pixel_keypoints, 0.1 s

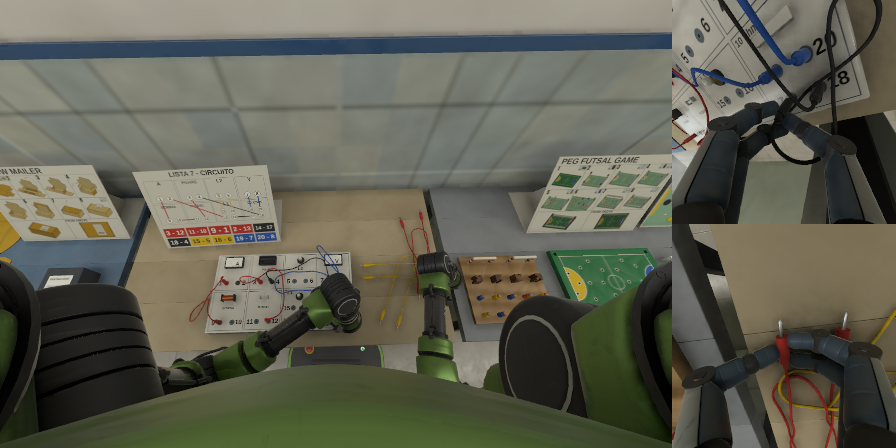R 342 229 905, 0 51 86, -100 -1 1, 7, tips 0 -13 127, 12 11 130, -12 12 130. L -21 291 781, -38 38 84, 77 64 5, 0, tips 0 6 143, 12 -14 148, -12 -1 143. Base. Head 0 62. Camera 905, 0 -47 -88

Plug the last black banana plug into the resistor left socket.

R609578491599596492594596492t500505499i500497498m500496498 L509639516496646514491640514t500488494i500517493m500504498 B500500500
